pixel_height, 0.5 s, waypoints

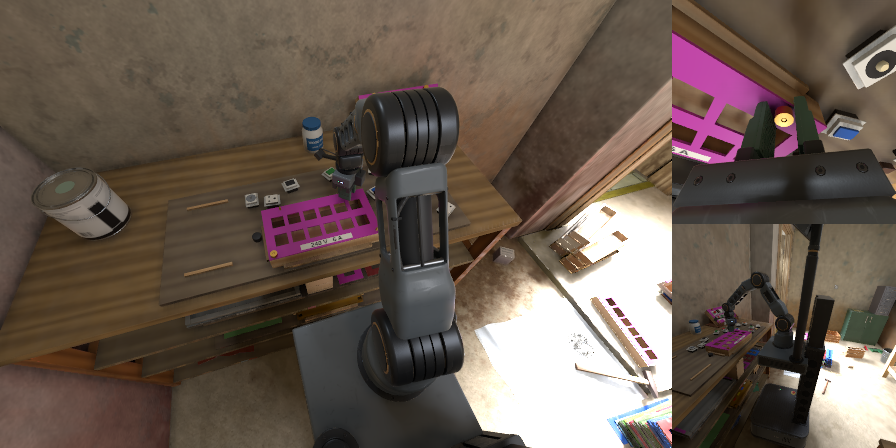R 34 601 542, 0 100 0, 43 0 90, 24. Base. Camera 677, 0 82 57, 100 0 0

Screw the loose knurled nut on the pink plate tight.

R346191076500406500476 B500500500
